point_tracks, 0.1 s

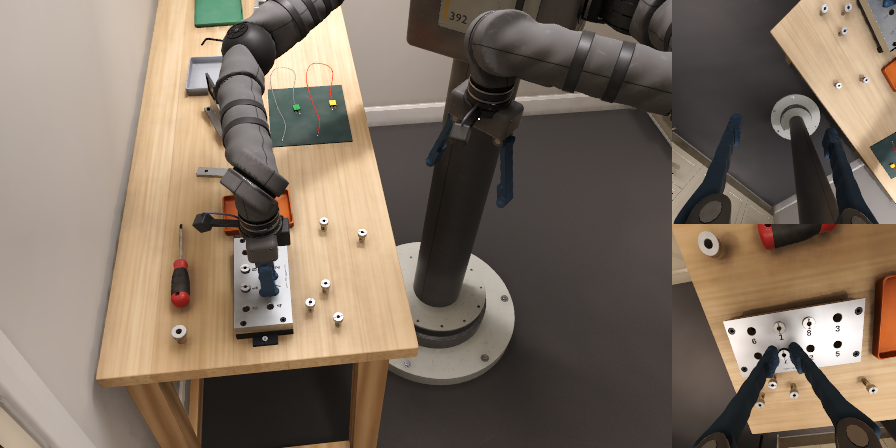R -120 103 1053, 0 66 75, -12 -75 65, 17. L 218 -77 975, 0 66 76, -74 -51 44, 124. Camera 916, 0 -66 -75
0: (261.5, 238.0, 0.963)
1: (268.0, 289.6, 1.041)
2: (267.1, 272.8, 1.065)
10: (481.5, 118.7, 0.884)
11: (432.1, 155.9, 1.006)
12: (505.2, 197.9, 0.943)

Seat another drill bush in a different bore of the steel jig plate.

0: (261.7, 238.9, 0.965)
1: (268.0, 289.2, 1.045)
2: (267.3, 274.7, 1.066)
